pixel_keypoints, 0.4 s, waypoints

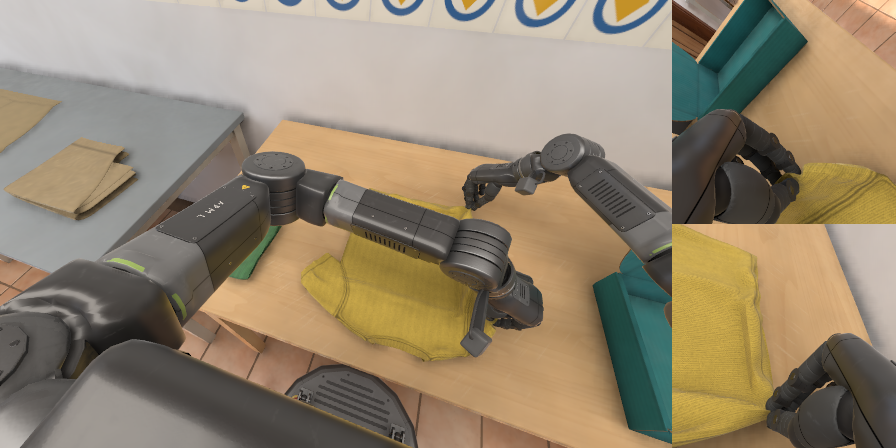R 344 -51 667, 0 64 77, -64 -59 49, 0, tips 14 39 125, 21 49 125, 5 50 126, -12 47 122, -28 49 109. L 284 167 479, 7 47 88, -95 -24 20, 0, tips 17 -46 122, 23 -58 126, 4 -55 125, -12 -50 122, -27 -52 109. Base. Head 18 51. Camera 567, -2 -59 -80

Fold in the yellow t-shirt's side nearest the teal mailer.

R644402509629467497619458503t505534483i498481491m499491494r500500500l500500500 L654613480619616499630620500t502479489i497519492m500508496r500499500l500500500 B500500500
